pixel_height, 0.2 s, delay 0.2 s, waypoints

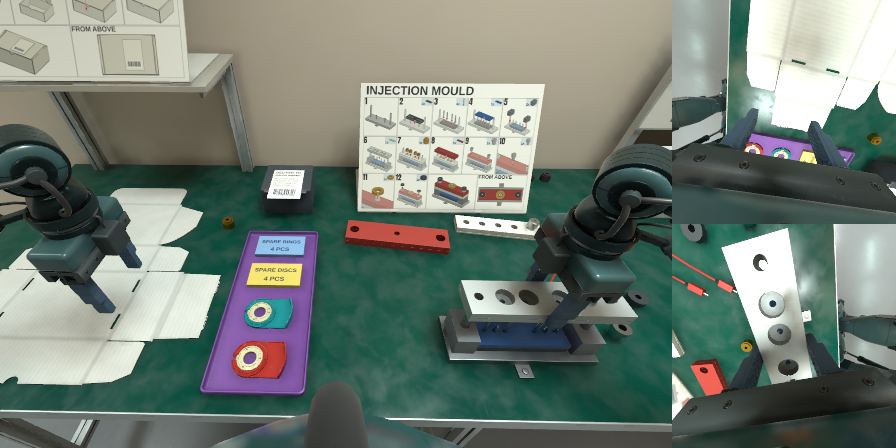R 305 396 264, 0 100 -1, -2 -1 -100, 58. L -323 385 286, -1 100 0, 2 0 100, 70. Base. Head 0 43. Camera 525, 0 68 73, 100 0 0

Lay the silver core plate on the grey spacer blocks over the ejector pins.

R540304114501499500490 L118281141500500499500 B500500500
